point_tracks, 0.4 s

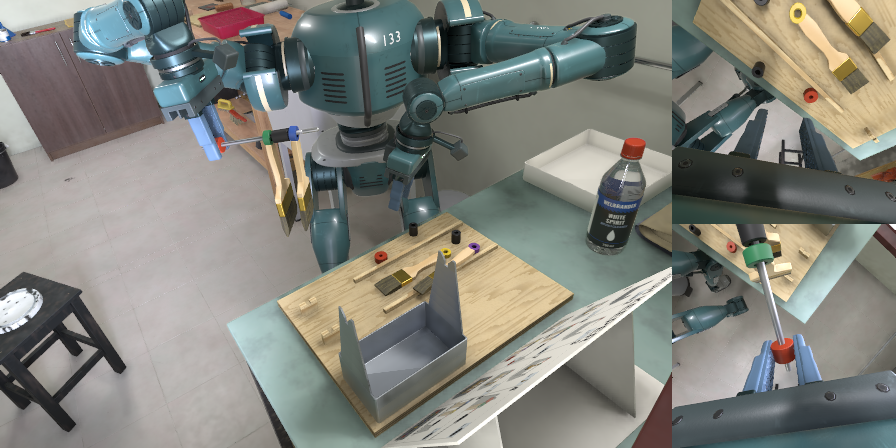R -186 -120 720, 25 79 55, -17 60 -78, 23. L 126 -53 914, -10 75 66, -48 54 -69, 39. Base. Camera 1433, -13 -79 -61
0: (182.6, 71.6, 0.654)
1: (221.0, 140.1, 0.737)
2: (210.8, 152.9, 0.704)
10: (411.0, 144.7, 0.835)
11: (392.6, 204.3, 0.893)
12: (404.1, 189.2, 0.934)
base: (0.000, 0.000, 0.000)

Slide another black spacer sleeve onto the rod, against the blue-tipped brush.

0: (182.2, 71.2, 0.654)
1: (218.3, 143.0, 0.728)
2: (213.5, 149.0, 0.712)
10: (409.4, 161.2, 0.902)
11: (403.9, 218.4, 0.955)
12: (416.5, 202.5, 0.994)
